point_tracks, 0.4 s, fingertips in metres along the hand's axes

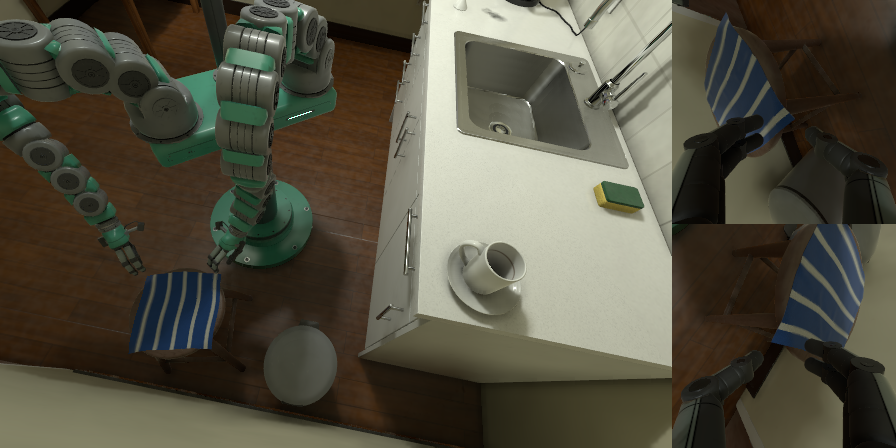R -650 136 988, 25 84 47, 50 31 -81, 45, tips 0 -32 145, 12 30 146, -12 30 146. L -386 136 1022, -49 75 43, 46 -20 87, 45, tips 0 32 145, 12 -30 146, -12 -30 147. Camera 1495, 11 -48 -87
0: (115.3, 234.1, 0.931)
1: (137.5, 260.3, 1.014)
2: (136.8, 268.5, 0.961)
3 thumb: (0.000, -0.032, 0.145)
4 index: (0.012, 0.030, 0.146)
5 middle: (-0.012, 0.030, 0.146)
10: (233.6, 237.0, 0.970)
11: (228.6, 260.0, 1.050)
12: (213.6, 266.0, 0.994)
13 thumb: (0.000, 0.032, 0.145)
14 index: (0.012, -0.030, 0.146)
15 middle: (-0.012, -0.030, 0.147)

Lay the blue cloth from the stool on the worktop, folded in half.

0: (115.2, 234.1, 0.931)
1: (137.4, 260.3, 1.014)
2: (136.7, 268.6, 0.961)
3 thumb: (0.000, -0.032, 0.146)
4 index: (0.012, 0.030, 0.147)
5 middle: (-0.012, 0.030, 0.147)
10: (233.8, 237.7, 0.969)
11: (228.9, 260.7, 1.049)
12: (213.8, 266.8, 0.993)
14 index: (0.012, -0.031, 0.147)
15 middle: (-0.012, -0.031, 0.147)
